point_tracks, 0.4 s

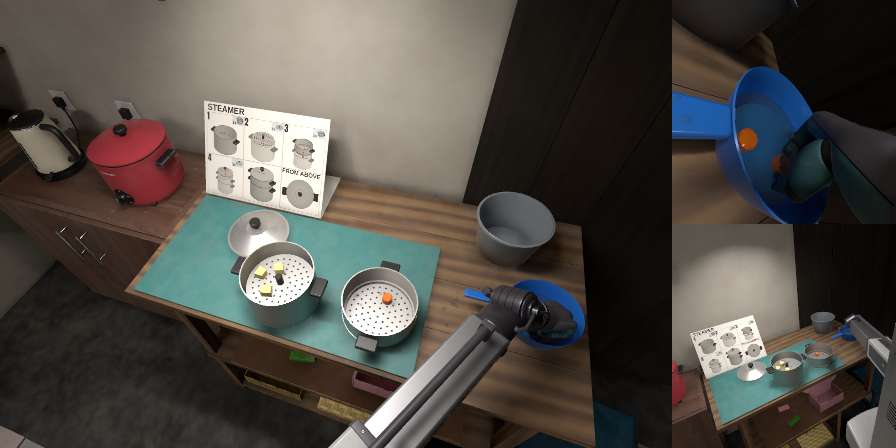R 486 256 875, 25 77 58, 88 -43 19, 6, tips 14 28 122, 16 63 122, 6 35 84, -8 31 76, -18 32 68. Base. Camera 889, -7 -64 -77
0: (547.9, 299.5, 0.805)
1: (539.7, 335.9, 0.873)
2: (548.4, 330.5, 0.878)
3: (0.014, 0.028, 0.122)
4: (0.016, 0.063, 0.122)
5: (0.006, 0.035, 0.084)
6: (-0.008, 0.031, 0.076)
7: (-0.018, 0.032, 0.068)
base: (0.000, 0.000, 0.000)

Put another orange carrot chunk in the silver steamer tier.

0: (550.9, 295.1, 0.790)
1: (543.4, 331.8, 0.858)
2: (550.2, 327.6, 0.862)
3: (0.016, 0.043, 0.117)
4: (0.018, 0.046, 0.118)
5: (0.007, 0.033, 0.078)
6: (-0.008, 0.030, 0.071)
7: (-0.016, 0.030, 0.062)
